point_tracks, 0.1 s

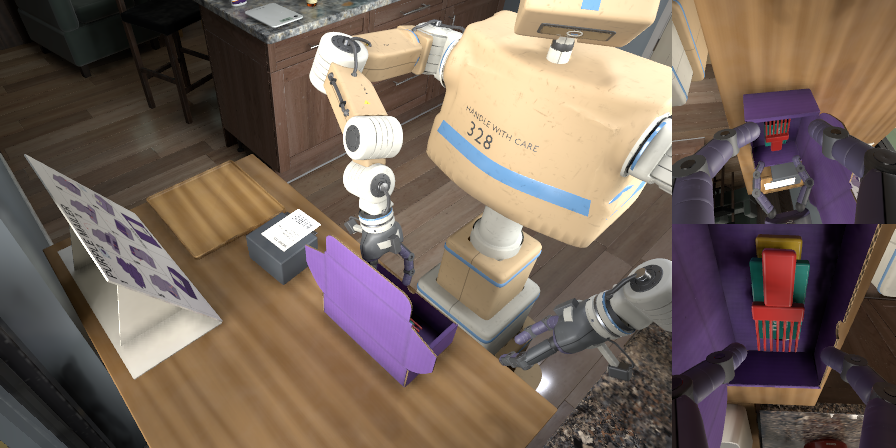R 107 125 894, 22 84 49, 74 -47 48, 61, tips 0 -39 146, 0 39 147. L 282 195 734, -47 47 75, -65 39 -65, 40, tips 0 28 146, 0 -28 147. Base. Camera 830, 1 -71 -71
0: (380.0, 236.7, 0.835)
1: (376.2, 300.6, 0.874)
2: (405.4, 277.5, 0.913)
3: (0.000, -0.039, 0.146)
4: (0.000, 0.039, 0.147)
10: (581.4, 323.7, 0.644)
11: (507.3, 358.3, 0.714)
12: (522.5, 336.9, 0.753)
13: (0.000, 0.028, 0.146)
14: (0.000, -0.028, 0.147)
base: (0.000, 0.000, 0.000)

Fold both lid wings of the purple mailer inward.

0: (380.1, 226.4, 0.835)
1: (379.7, 289.7, 0.873)
2: (399.4, 271.8, 0.910)
3: (0.000, -0.031, 0.145)
4: (0.000, 0.029, 0.146)
10: (579.8, 321.5, 0.642)
11: (504.3, 354.8, 0.712)
12: (522.3, 337.1, 0.750)
13: (0.000, 0.029, 0.146)
